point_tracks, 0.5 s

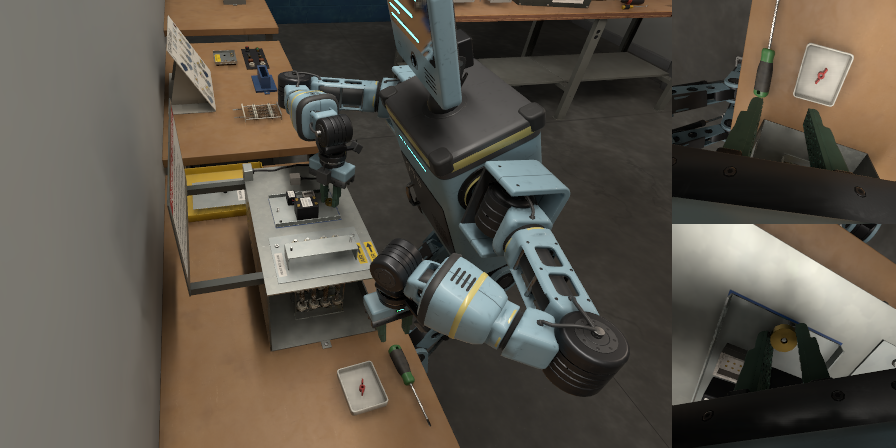R -16 -65 1183, -5 75 66, 82 41 -40, 24. L 119 221 911, 7 72 69, -94 27 -19, 42. Base. Camera 1715, 6 -75 -66
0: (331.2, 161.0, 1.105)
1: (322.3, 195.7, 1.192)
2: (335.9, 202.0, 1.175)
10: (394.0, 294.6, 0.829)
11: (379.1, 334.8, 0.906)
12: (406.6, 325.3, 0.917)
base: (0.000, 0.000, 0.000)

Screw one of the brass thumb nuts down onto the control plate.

0: (330.6, 161.2, 1.104)
1: (329.2, 196.6, 1.191)
2: (328.1, 201.2, 1.175)
10: (393.9, 294.7, 0.829)
11: (379.0, 334.9, 0.906)
12: (406.5, 325.4, 0.917)
